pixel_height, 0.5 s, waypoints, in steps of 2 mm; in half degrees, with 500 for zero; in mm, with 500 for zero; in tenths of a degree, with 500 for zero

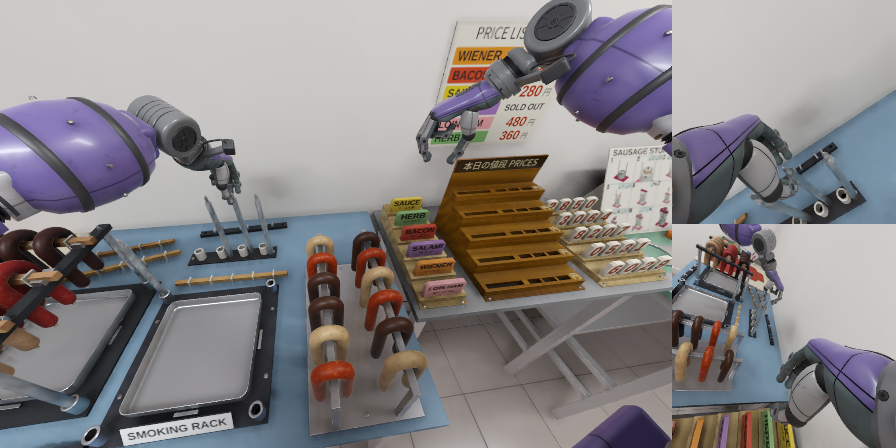R 218 194 451, 0 100 0, -92 0 40, 30, tips 15 24 124, 24 70 125, 7 69 125, -10 40 66. L -255 298 467, 0 100 4, 13 4 -99, 29, tips 15 -25 124, 24 -68 125, 6 -69 125, -10 -40 66. Base. Camera 1310, 0 64 76, 100 0 0

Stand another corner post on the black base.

R439155558500500500501t500501500i500500500m500500500r500500500 L237210480500500500501t500500501i500499499r500500500 B500500500
